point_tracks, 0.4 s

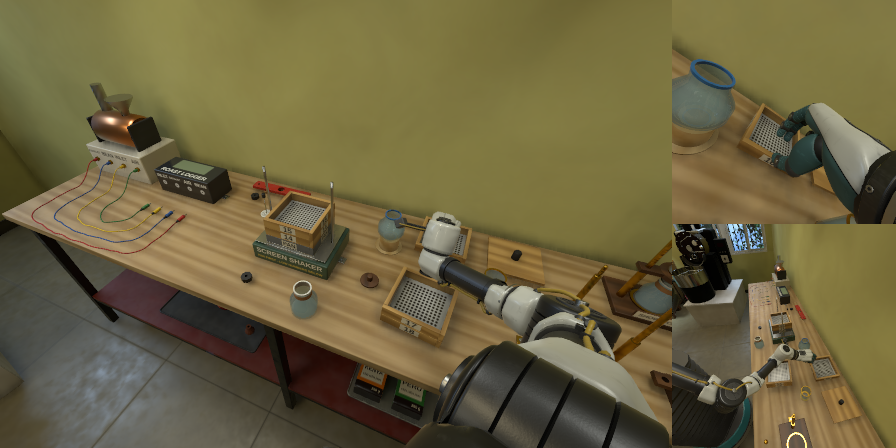R 297 40 916, 13 52 84, 40 -81 43, 26, tips 15 26 124, 23 67 125, 7 68 126, -10 40 66, -22 39 60. Base. Head -42 40. Camera 730, 0 -76 -65
0: (439.8, 214.8, 0.815)
1: (431.4, 242.8, 0.906)
2: (435.4, 230.1, 0.926)
3: (0.015, 0.026, 0.124)
4: (0.023, 0.067, 0.125)
5: (0.007, 0.068, 0.126)
6: (-0.010, 0.040, 0.066)
7: (-0.022, 0.039, 0.060)
base: (0.000, 0.000, 0.000)
head: (-0.733, 0.698)

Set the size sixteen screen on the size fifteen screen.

0: (451.2, 221.9, 0.839)
1: (442.0, 248.5, 0.930)
2: (445.7, 236.1, 0.950)
3: (0.015, 0.027, 0.124)
7: (-0.022, 0.039, 0.059)
